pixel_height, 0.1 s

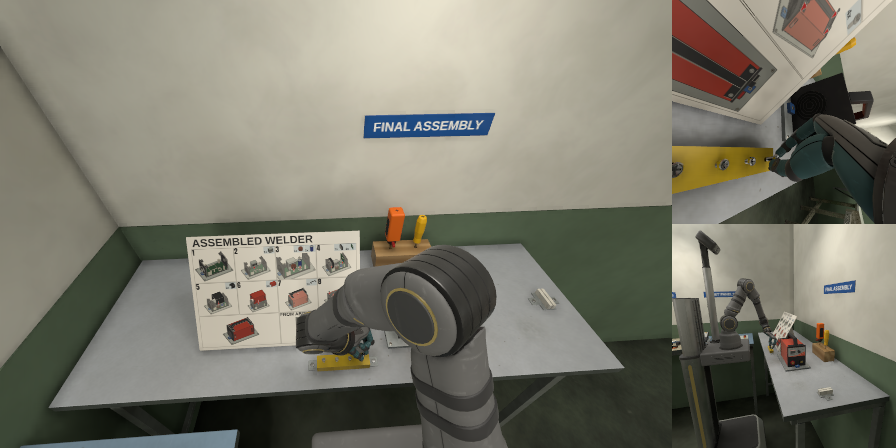R 66 672 316, 25 94 -23, 66 0 75, 0, tips 13 31 104, 13 50 106, 5 37 61. Base. Camera 715, 0 64 77, 100 0 0

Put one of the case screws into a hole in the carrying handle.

R363348063t500501500i500498499m500500501 B500500500
